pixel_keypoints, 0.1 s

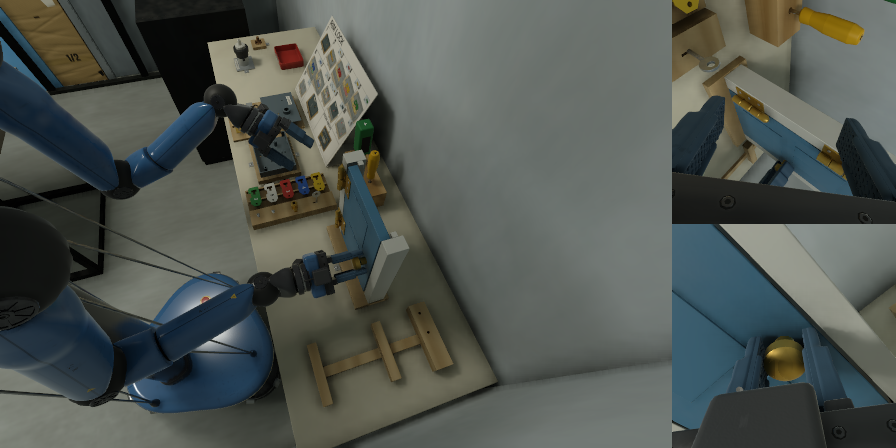R 53 89 752, 95 -24 19, 23 97 8, 32. L -99 -185 856, 79 49 35, 58 -43 -70, 94. Base. Camera 862, 3 -50 -86

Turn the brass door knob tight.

R472575500521550499522561501 L422354500 B500500500
